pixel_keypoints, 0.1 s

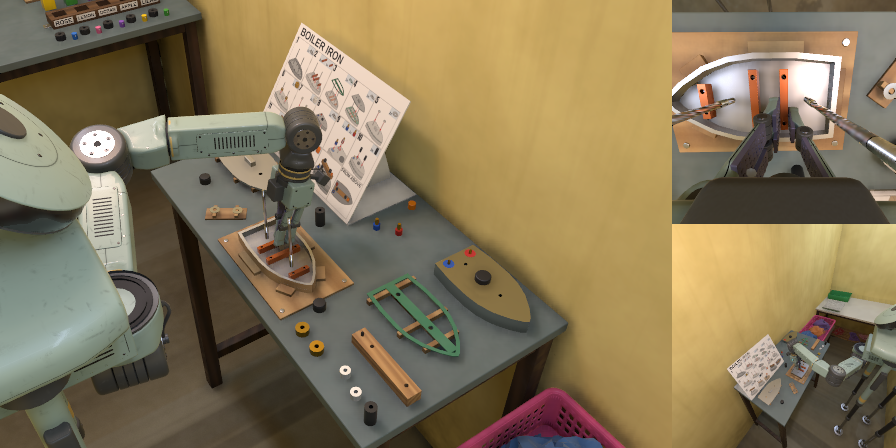R -111 21 1449, -19 80 57, -54 -57 62, 10. Base. Camera 1023, 0 -75 -67

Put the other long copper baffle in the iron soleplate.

R455442500451523497440504503 B500500500
